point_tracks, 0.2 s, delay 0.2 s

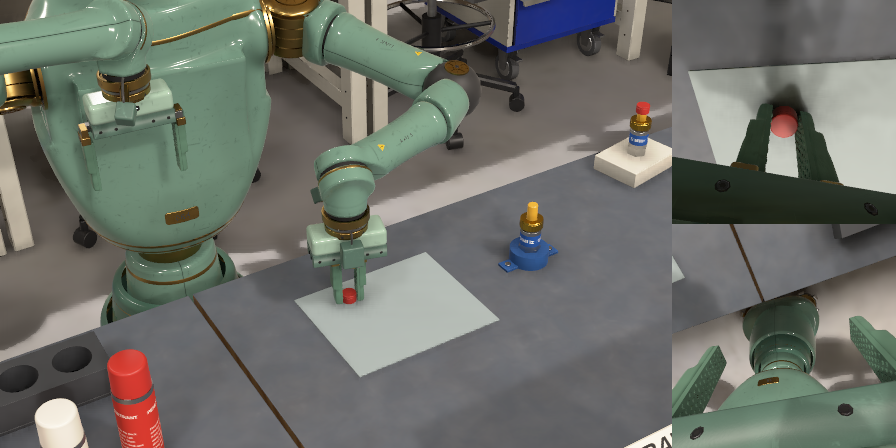R -272 -75 1454, 3 82 57, -92 24 -30, 110. L 19 104 1596, 4 83 56, 97 -15 16, 22. Base. Camera 1004, -3 -83 -56
0: (125.7, 91.5, 1.386)
1: (183.6, 158.5, 1.474)
2: (91.8, 180.1, 1.434)
10: (345.3, 226.4, 1.529)
11: (361.0, 289.4, 1.600)
12: (334.4, 293.8, 1.593)
base: (0.000, 0.000, 0.000)

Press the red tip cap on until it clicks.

0: (125.8, 91.6, 1.386)
1: (183.7, 158.6, 1.474)
2: (91.8, 180.1, 1.434)
10: (345.9, 221.4, 1.524)
11: (354.9, 285.9, 1.593)
12: (342.0, 288.1, 1.590)
